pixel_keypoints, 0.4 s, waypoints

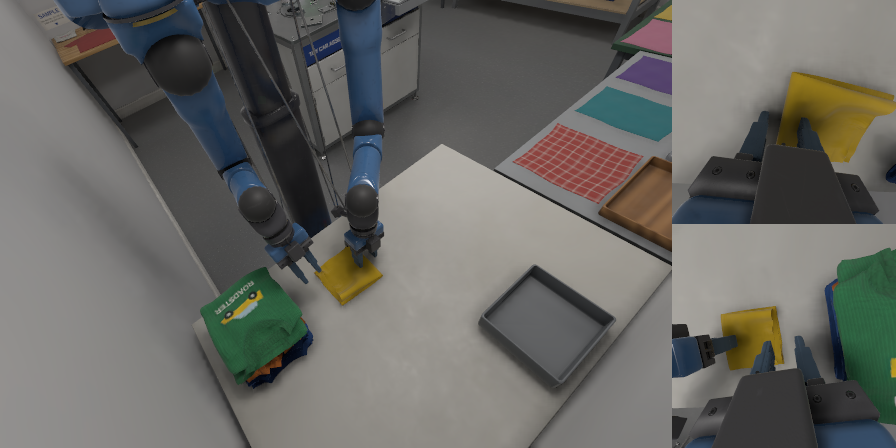R -65 118 798, 44 71 54, -74 63 -22, 31. L 83 91 907, 11 64 76, -79 52 -33, 42. Base. Camera 796, -16 -61 -78

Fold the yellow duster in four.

R447520500 L527508503520558502537539502 B500500500
